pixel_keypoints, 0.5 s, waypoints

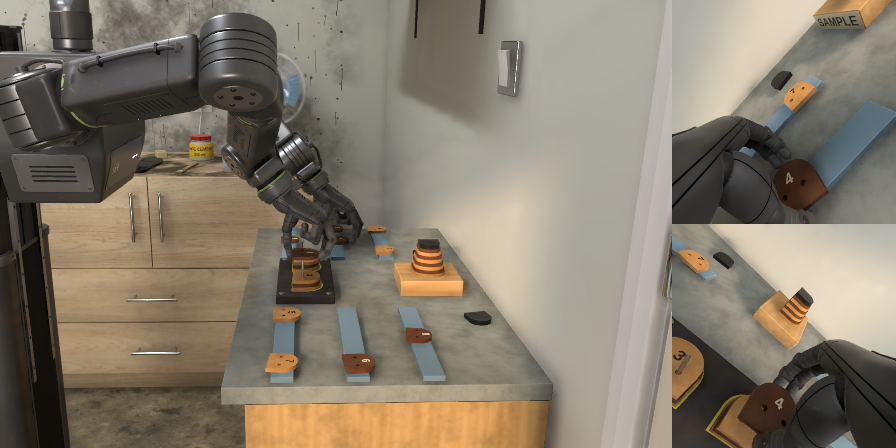R -48 49 1106, -1 97 26, 100 0 2, 40, tips 13 9 105, 21 62 105, 5 61 105, -9 36 47, -18 35 43. L 6 28 1399, -1 96 27, -100 -3 7, 51, tips 13 -7 105, 20 -71 106, 5 -69 105, -9 -34 55, -18 -33 50. Base. Camera 423, 2 -96 -27

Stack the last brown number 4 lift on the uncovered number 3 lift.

R471469508458568508485568508t500514499i498493499m500494499r500500500l501499501 L503439501488518500516519501t500498500i500509500m500503500r500500500l500500500 B500500500
